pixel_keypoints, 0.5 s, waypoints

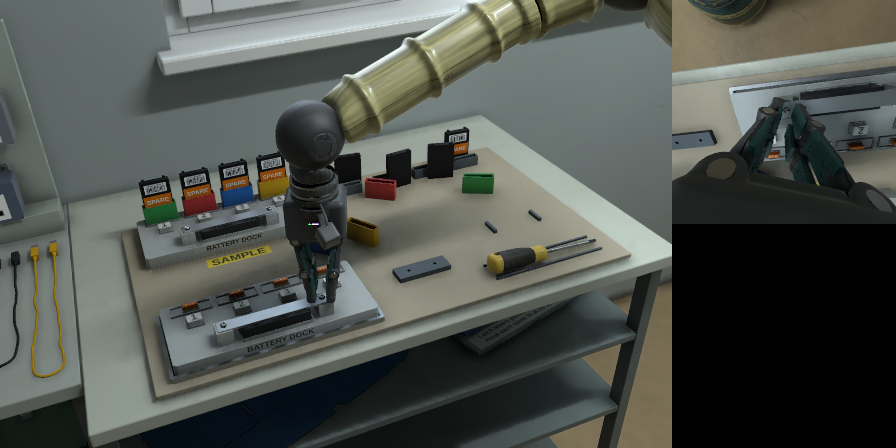R -21 84 969, 5 84 54, -100 2 7, 15. Base. Camera 667, -5 -84 -54

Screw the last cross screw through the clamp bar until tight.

R471482496484579509471599482 B500500500
